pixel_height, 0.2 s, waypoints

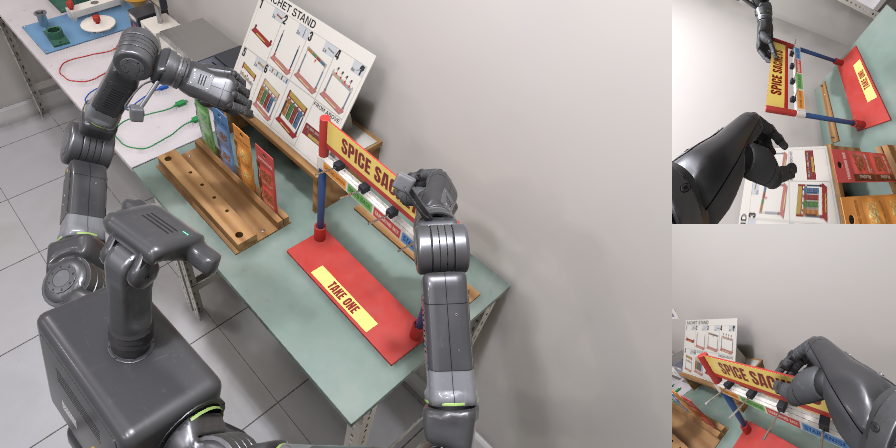R 151 631 642, -44 62 66, 70 -23 68, 5, tips 16 37 124, 22 59 127, 4 55 124, -12 52 122, -27 58 108. L -163 647 860, 43 78 45, -86 20 46, 13, tips 15 -27 125, 15 -66 126, 6 -43 74, -10 -40 66, -21 -39 60. Base. Camera 1003, 4 75 66, 100 -5 0

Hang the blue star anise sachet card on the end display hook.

R403186374500500500523t499486500i499513499m500514501r500515500l499511501 L234106332473470502499t500500500i500500500m500499500l500500500 B500500500
